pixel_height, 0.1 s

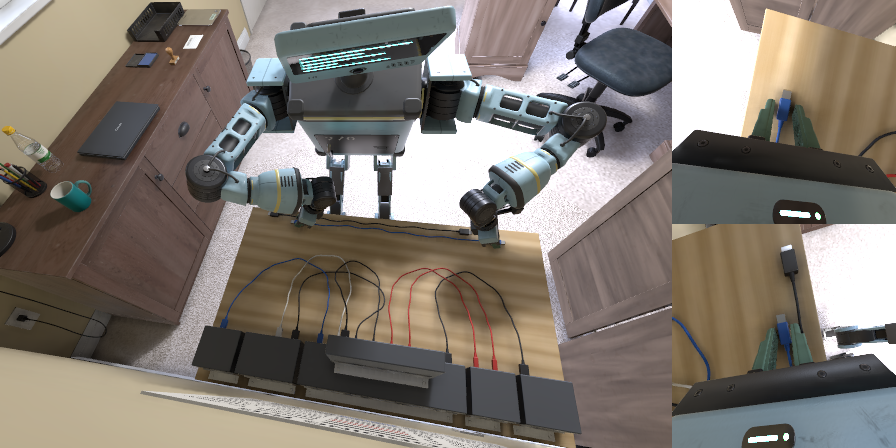R -202 911 548, -50 86 8, 16 0 99, 20. L 421 913 447, 50 86 -7, -16 1 -99, 26. Base. Camera 932, -7 86 50, 100 8 0

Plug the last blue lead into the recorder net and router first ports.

R298220019500500500500 L495239018500500500500 B500500500
